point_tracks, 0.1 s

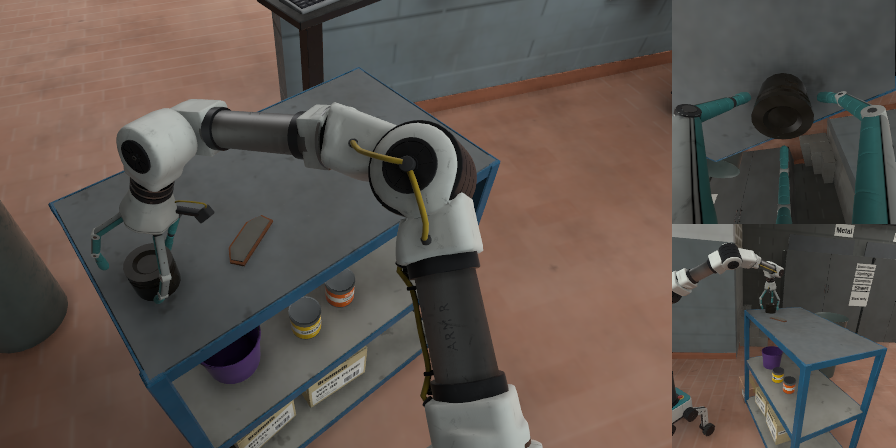R -337 80 841, -33 63 70, -39 58 -71, 113, tips 0 -63 199, 54 31 200, -54 31 200. Base. Camera 1774, 0 -65 -76
0: (147.1, 225.1, 0.758)
1: (167.2, 245.2, 0.889)
2: (115.8, 294.1, 0.794)
3: (0.000, -0.063, 0.199)
4: (0.054, 0.031, 0.200)
5: (-0.054, 0.031, 0.200)
base: (0.000, 0.000, 0.000)

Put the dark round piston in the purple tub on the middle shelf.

0: (147.2, 225.1, 0.758)
1: (165.8, 246.5, 0.886)
2: (117.6, 292.3, 0.797)
3: (0.000, -0.056, 0.200)
4: (0.050, 0.029, 0.200)
5: (-0.049, 0.029, 0.200)
